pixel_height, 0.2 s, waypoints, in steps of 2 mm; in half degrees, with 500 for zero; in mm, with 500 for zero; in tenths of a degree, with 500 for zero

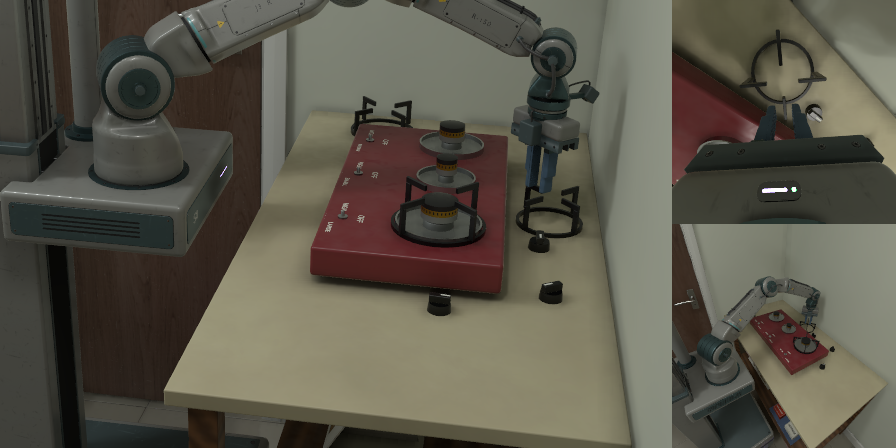R 366 720 1727, 0 100 0, 57 0 -82, 22. Base. Camera 1627, 1 42 91, 100 -3 0

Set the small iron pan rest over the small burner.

R537188447500500500500 B500500500
